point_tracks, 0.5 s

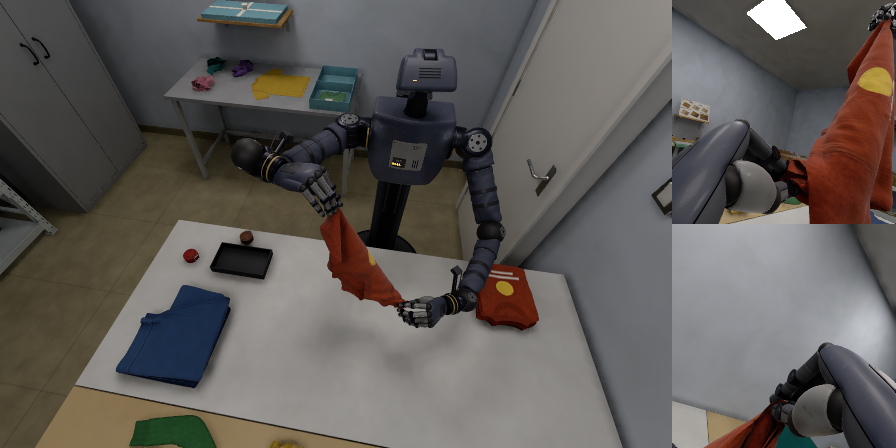R -2 -43 671, 63 71 32, 59 -18 -78, 0, tips 14 41 124, 21 51 126, 2 47 125, -13 47 121, -28 48 109. L 196 246 926, -97 4 24, 23 -11 97, 0, tips 15 -39 125, 21 -51 126, 3 -48 125, -12 -47 122, -28 -49 109. Base. Camera 1908, 2 -63 -78
0: (297.0, 160.4, 0.633)
1: (331.3, 204.1, 0.679)
2: (336.8, 202.0, 0.663)
3: (0.014, 0.041, 0.124)
4: (0.021, 0.051, 0.126)
5: (0.002, 0.047, 0.125)
6: (-0.013, 0.047, 0.121)
7: (-0.028, 0.048, 0.109)
10: (442.7, 306.1, 0.897)
11: (400.6, 303.8, 0.935)
12: (400.4, 306.3, 0.916)
13: (0.015, -0.039, 0.125)
14: (0.021, -0.051, 0.126)
15: (0.003, -0.048, 0.125)
16: (-0.012, -0.047, 0.122)
17: (-0.028, -0.049, 0.109)
base: (0.000, 0.000, 0.000)

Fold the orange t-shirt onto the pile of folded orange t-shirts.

0: (275.5, 172.6, 0.682)
1: (306.0, 214.7, 0.728)
2: (310.5, 213.6, 0.712)
3: (0.020, 0.075, 0.106)
4: (0.019, 0.030, 0.116)
5: (0.005, 0.038, 0.120)
10: (464.1, 291.0, 0.854)
11: (420.8, 298.6, 0.898)
12: (420.8, 301.2, 0.879)
13: (0.020, -0.075, 0.107)
14: (0.019, -0.030, 0.116)
15: (0.005, -0.039, 0.120)
16: (-0.012, -0.046, 0.121)
